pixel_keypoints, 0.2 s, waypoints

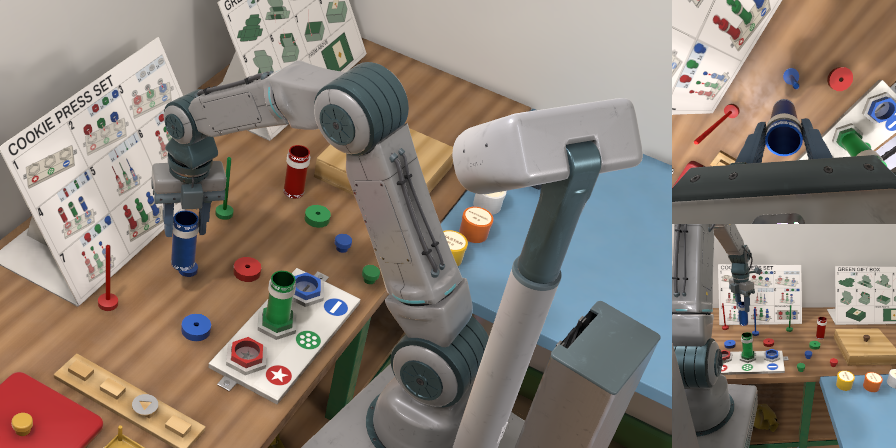R -247 5 1810, -14 74 66, 96 -6 27, 44. Base. Camera 1367, 13 -75 -65

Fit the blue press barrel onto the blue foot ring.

R385408497364502494395484501 B500500500
